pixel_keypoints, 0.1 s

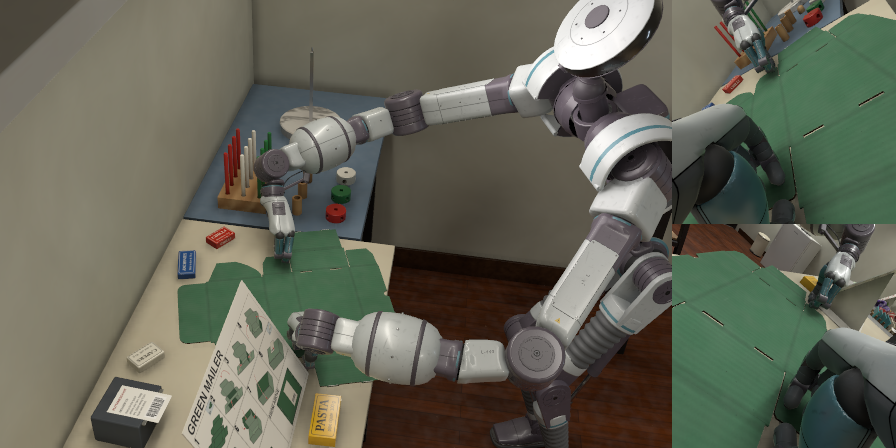R -148 91 2275, -7 87 48, 19 49 -85, 8, tips 24 38 133, 26 78 135, 8 54 93. L -80 311 1978, -12 74 66, 32 66 -68, 8, tips 24 -38 134, 27 -78 136, 8 -54 93. Base. Camera 2243, 3 -80 -60

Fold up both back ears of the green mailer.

R447493501445545503446555500t500500500i500500501m500500500 L471644501467699503464689500t500500500i500500500m499500500 B500500500
